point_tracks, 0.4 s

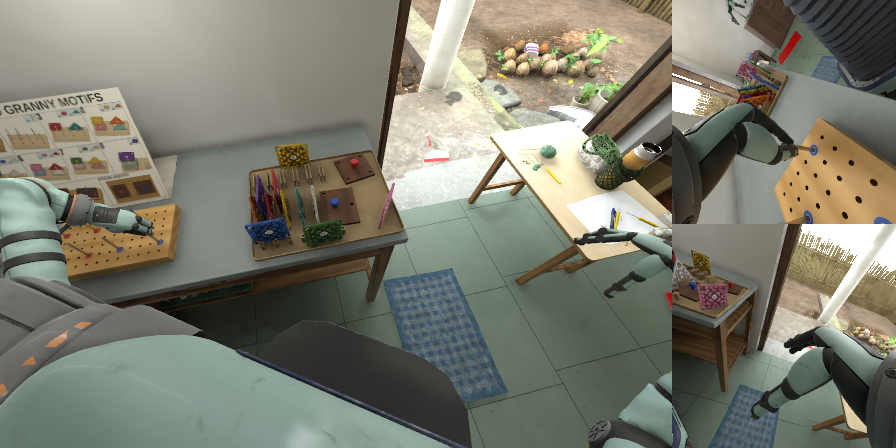R 462 73 458, -40 48 78, 0 -85 52, 81, tips 13 -10 103, 18 89 104, 3 90 105. L -461 21 624, 2 34 94, -100 6 -1, 0, tips 13 -32 105, 14 -46 106, 5 -37 57. Base. Head 20 54. Camera 617, -3 -52 -85
0: (695.6, 234.0, 0.365)
1: (610.7, 292.2, 0.432)
2: (580.8, 239.2, 0.485)
3: (0.013, -0.010, 0.103)
4: (0.018, 0.089, 0.104)
5: (0.003, 0.090, 0.105)
10: (102.0, 213.1, 0.511)
11: (140.8, 231.9, 0.624)
12: (149.1, 231.4, 0.624)
13: (0.013, -0.032, 0.105)
14: (0.014, -0.046, 0.106)
15: (0.005, -0.037, 0.057)
base: (0.000, 0.000, 0.000)
head: (0.347, 0.941)

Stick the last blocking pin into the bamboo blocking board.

0: (695.7, 234.1, 0.365)
1: (610.8, 292.3, 0.432)
2: (580.8, 239.2, 0.485)
10: (102.9, 213.8, 0.514)
11: (141.3, 232.3, 0.627)
12: (149.6, 231.8, 0.627)
13: (0.013, -0.037, 0.103)
14: (0.015, -0.041, 0.104)
15: (0.005, -0.036, 0.056)
